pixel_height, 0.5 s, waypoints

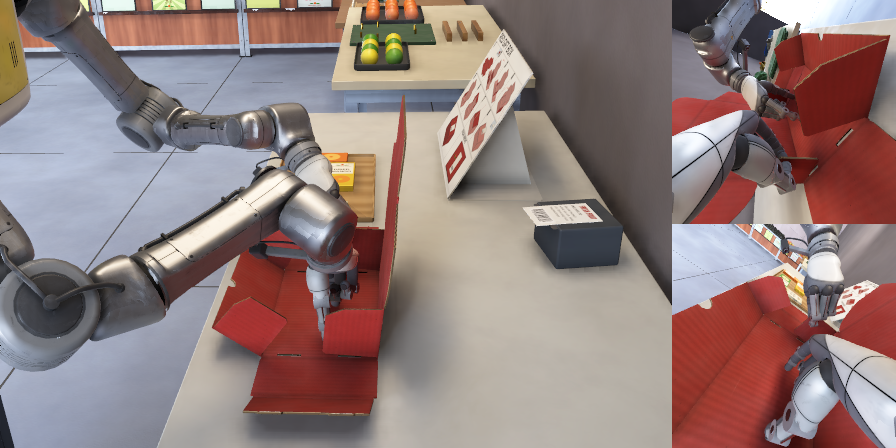R -27 610 971, 1 100 1, 18 -1 98, 56, tips 11 2 133, 16 100 135, 7 47 79, -11 43 70. L 5 565 1131, 57 81 -9, -2 13 99, 0, tips 19 -44 121, 19 -57 123, 7 -48 68, -11 -47 60. Base. Camera 627, -1 43 90, 100 3 0

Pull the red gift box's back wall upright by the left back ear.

R328322004501501501499t500501500i499500500m500500500r500500499 L347247048500500503501t503473486i506525482m500500500r500500500 B500500500
